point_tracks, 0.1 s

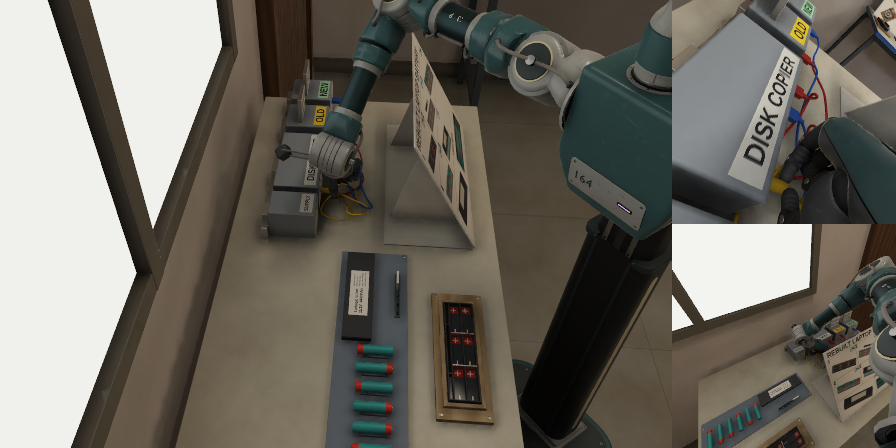R -5 -71 1450, -1 70 71, 18 -70 69, 0, tips 10 38 106, 19 54 109, 7 45 63, -10 43 56, -22 42 51. Base. Camera 1012, 1 -70 -71
0: (333.0, 149.1, 1.365)
1: (331.8, 194.3, 1.443)
2: (333.5, 188.3, 1.457)
3: (0.010, 0.038, 0.106)
4: (0.019, 0.054, 0.109)
5: (0.007, 0.045, 0.063)
6: (-0.010, 0.043, 0.056)
7: (-0.022, 0.042, 0.051)
base: (0.000, 0.000, 0.000)

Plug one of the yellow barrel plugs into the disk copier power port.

0: (332.8, 149.4, 1.364)
1: (331.0, 194.7, 1.442)
2: (332.7, 188.7, 1.456)
3: (0.019, 0.049, 0.099)
4: (0.022, 0.041, 0.101)
5: (0.007, 0.045, 0.064)
6: (-0.011, 0.043, 0.057)
7: (-0.021, 0.042, 0.051)
base: (0.001, 0.000, 0.002)
